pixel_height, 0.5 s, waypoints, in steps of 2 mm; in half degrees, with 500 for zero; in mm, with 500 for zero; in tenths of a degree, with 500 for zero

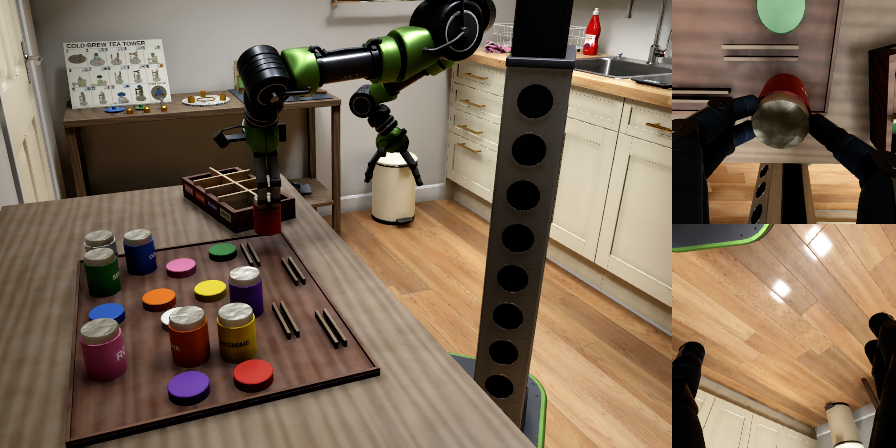R 160 537 1592, 7 99 14, -93 2 36, 126, tips 0 -75 146, 12 74 147, -12 74 147. L -130 377 1017, 1 100 -2, -26 2 97, 36, tips 0 26 144, 12 -27 146, -12 -28 146. Base. Camera 1308, 0 39 92, 100 0 0

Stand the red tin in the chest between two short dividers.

R392177385i500500500m500500500 L256152488498504500485t500467485i500529489m500530489 B500500500
